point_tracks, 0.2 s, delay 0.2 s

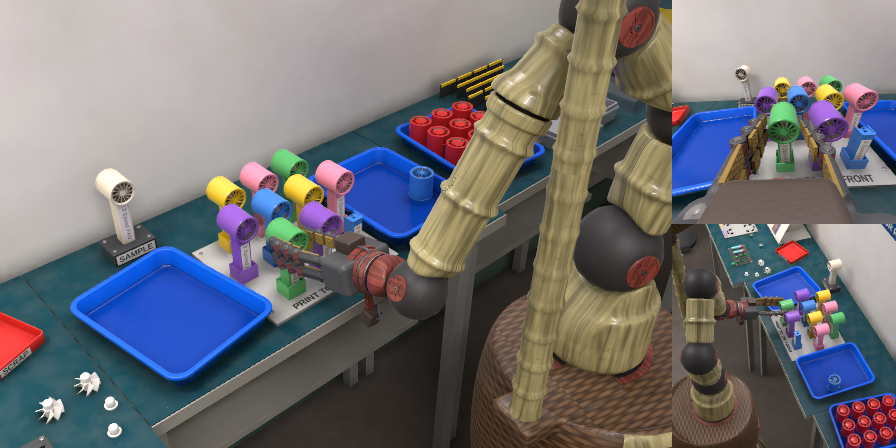R -63 32 1234, -62 -20 76, 76 -39 52, 54. Base. Camera 1660, -1 -82 -58
0: (342.8, 260.3, 1.143)
1: (277.7, 252.1, 1.215)
2: (313.7, 233.7, 1.253)
base: (0.000, 0.000, 0.000)

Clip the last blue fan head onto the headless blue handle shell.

0: (350.6, 229.7, 1.085)
1: (286.6, 230.2, 1.167)
2: (325.3, 204.8, 1.199)
